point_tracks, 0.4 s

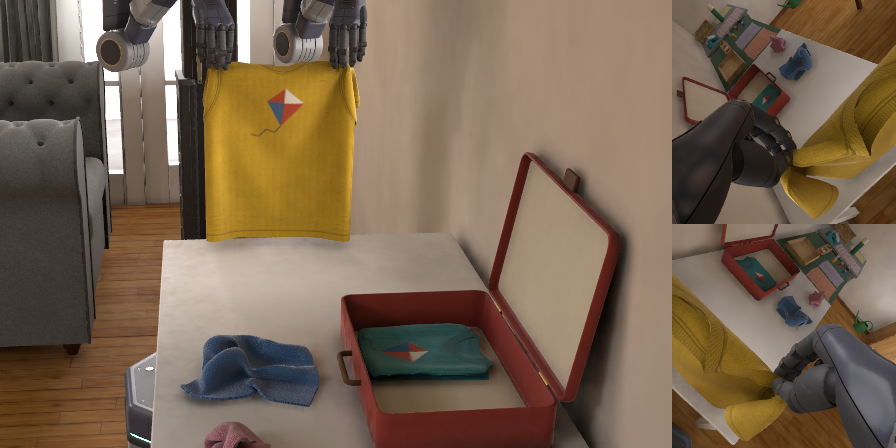R -235 -333 2180, -2 94 35, 38 33 -86, 0, tips 16 43 123, 19 57 126, 5 55 124, -12 50 122, -27 52 109. L 7 -341 2212, -2 94 35, 13 -34 93, 0, tips 16 -49 120, 23 -58 125, 5 -56 124, -12 -53 122, -28 -54 109. Base. Camera 858, 2 -94 -35
0: (219.7, 2.6, 2.138)
1: (219.4, 60.4, 2.189)
2: (222.2, 62.3, 2.172)
3: (0.016, 0.043, 0.123)
4: (0.019, 0.057, 0.126)
5: (0.005, 0.055, 0.124)
6: (-0.012, 0.050, 0.122)
7: (-0.027, 0.052, 0.109)
10: (339.8, 2.2, 2.170)
11: (339.2, 59.2, 2.221)
12: (338.0, 61.1, 2.203)
13: (0.016, -0.049, 0.120)
14: (0.023, -0.058, 0.125)
15: (0.005, -0.056, 0.124)
16: (-0.012, -0.053, 0.122)
17: (-0.028, -0.054, 0.109)
base: (0.000, 0.000, 0.000)

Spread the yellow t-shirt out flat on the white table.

0: (219.3, -2.4, 2.135)
1: (219.1, 55.6, 2.186)
2: (221.9, 57.4, 2.168)
3: (0.020, 0.074, 0.105)
4: (0.020, 0.034, 0.116)
5: (0.005, 0.046, 0.120)
10: (339.3, -2.4, 2.167)
11: (338.7, 54.7, 2.218)
12: (337.5, 56.6, 2.200)
13: (0.020, -0.072, 0.106)
14: (0.020, -0.039, 0.117)
15: (0.004, -0.049, 0.121)
16: (-0.012, -0.054, 0.122)
